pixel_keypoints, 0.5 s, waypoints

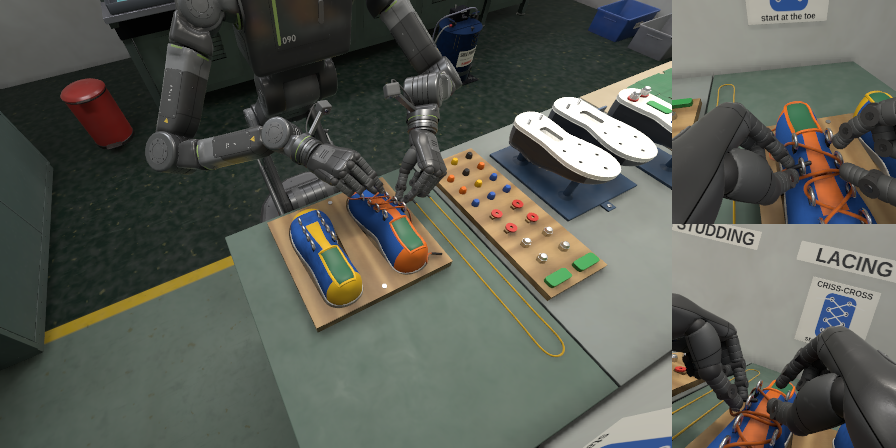R 78 -70 653, 75 59 30, 33 7 -94, 4, tips 15 33 125, 16 60 125, 7 44 75, -9 40 66, -22 39 59. L 137 -54 680, -43 82 38, -50 -57 65, 0, tips 15 -39 124, 16 -55 125, 6 -45 66, -10 -42 58, -22 -41 53. Base. Camera 604, -4 -60 -80

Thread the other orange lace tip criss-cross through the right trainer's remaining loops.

R493386500535446504542445495t501500500i500500500m500500500r500500500l501500500 L599382503561455498567463498t501492498i501507498m500500500r500500500l500500500
